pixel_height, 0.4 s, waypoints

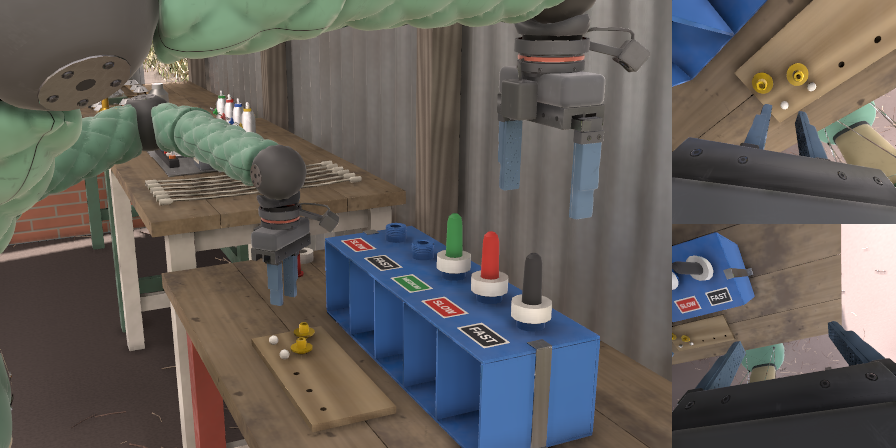R 205 212 794, 0 100 0, 37 0 -93, 110. L -99 505 1263, 0 100 0, -48 0 -88, 32. Base. Camera 611, -1 29 96, 100 2 0

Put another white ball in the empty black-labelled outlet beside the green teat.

R542190399500500500500 L272324048500459500500 B500500500
